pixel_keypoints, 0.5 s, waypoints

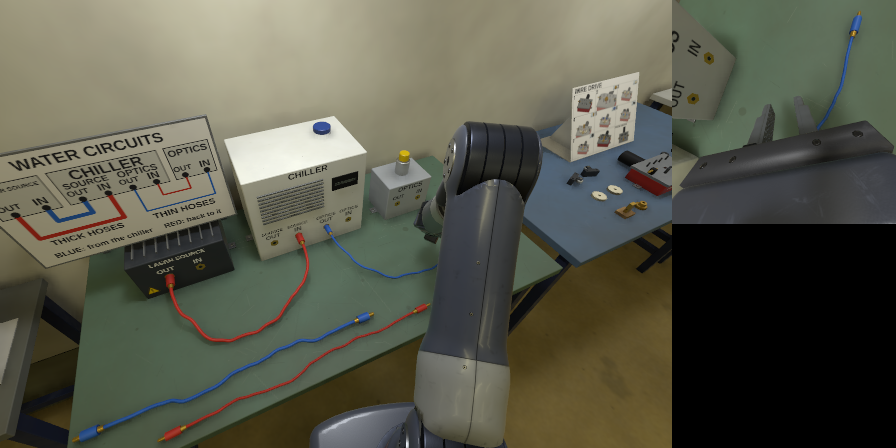R 301 21 929, 34 16 93, 84 40 -38, 30. Base. Camera 772, 0 -69 -72

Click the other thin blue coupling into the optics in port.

R638510561646511532659527520
